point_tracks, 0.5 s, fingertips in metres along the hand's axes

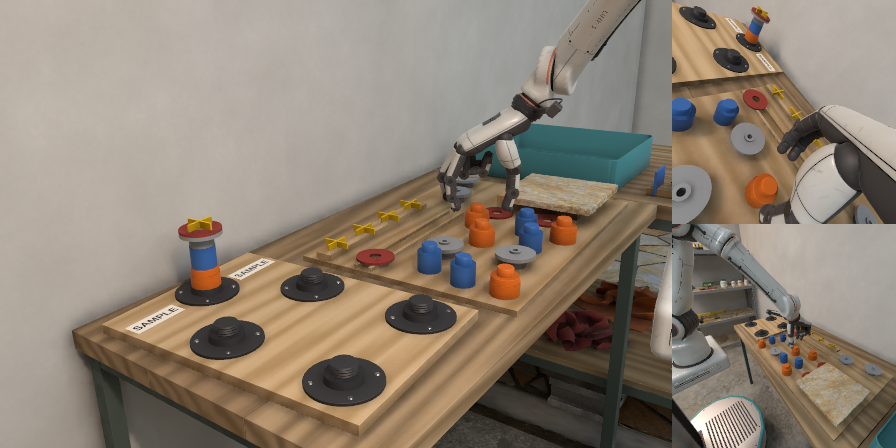R 295 -46 1365, 3 94 33, -98 -3 19, 80, tips 21 16 177, 34 117 178, 9 117 178, -14 57 94, -30 55 85. Base. Camera 1355, -4 -94 -34
0: (482.5, 142.3, 1.325)
1: (505.4, 200.9, 1.355)
2: (455.3, 199.6, 1.374)
3 thumb: (0.021, 0.016, 0.177)
4 index: (0.034, 0.117, 0.178)
5 middle: (0.009, 0.117, 0.178)
6 ring: (-0.014, 0.057, 0.094)
7 little: (-0.030, 0.055, 0.085)
base: (0.000, 0.000, 0.000)

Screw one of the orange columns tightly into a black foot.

0: (482.8, 147.2, 1.330)
1: (505.8, 205.3, 1.361)
2: (455.5, 203.9, 1.381)
3 thumb: (0.022, 0.016, 0.177)
5 middle: (0.009, 0.118, 0.178)
